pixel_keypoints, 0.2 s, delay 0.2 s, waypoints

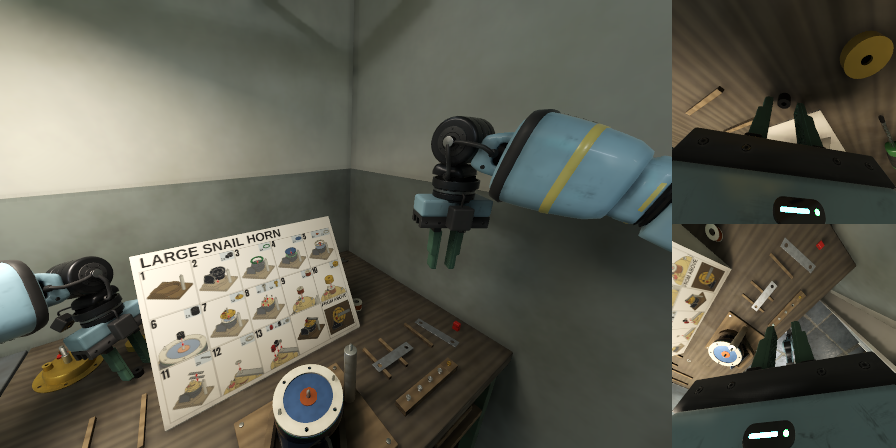R 193 68 440, 0 94 35, 100 1 0, 22. L -411 291 492, 28 92 26, 22 -32 92, 31. Base. Camera 467, 0 -94 -34

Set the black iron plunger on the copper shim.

R615459502593553499615553499 L272642506313698505289729506 B500500500
